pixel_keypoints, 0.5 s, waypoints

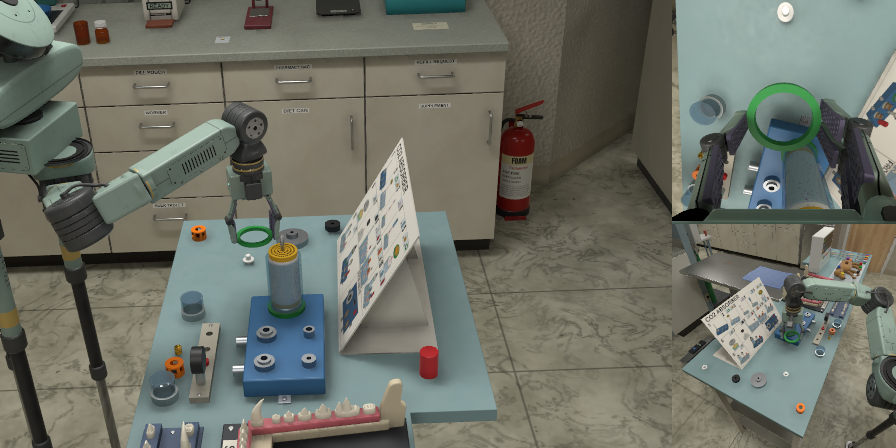R -170 16 1847, 3 86 50, 96 -16 23, 73. Base. Camera 1090, -3 -86 -50

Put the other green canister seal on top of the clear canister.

R431403433413491435456480435 B500500500
